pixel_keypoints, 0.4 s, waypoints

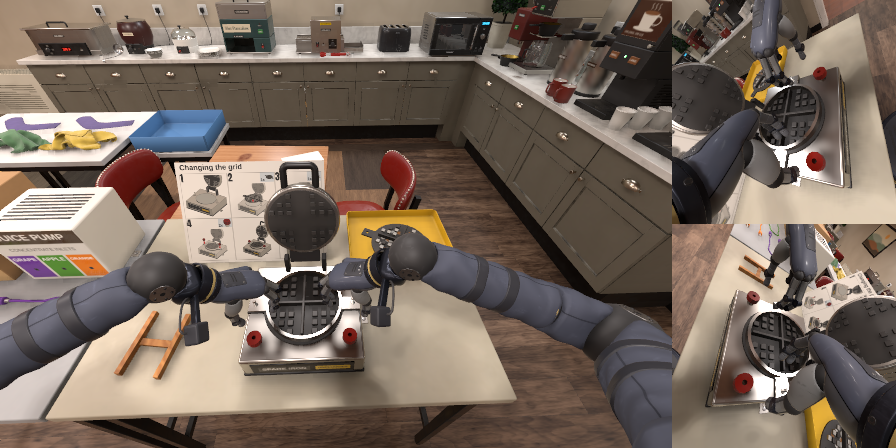R 19 172 575, 2 71 70, -92 -27 29, 62, tips 15 4 124, 23 79 125, 6 83 125, -10 40 66, -21 40 59. L -165 185 560, -1 72 69, -82 39 -42, 52, tips 15 -15 124, 24 -80 125, 6 -83 125, -10 -40 66, -22 -39 60. Base. Camera 1464, 0 -72 -69

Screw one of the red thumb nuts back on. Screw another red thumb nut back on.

R516598450524660454500628467t500508500i500496500m500491500r500500500l500500500 L397606465402668473428635475t500496500i500505500m500507500r500500499l501500499 B500500500
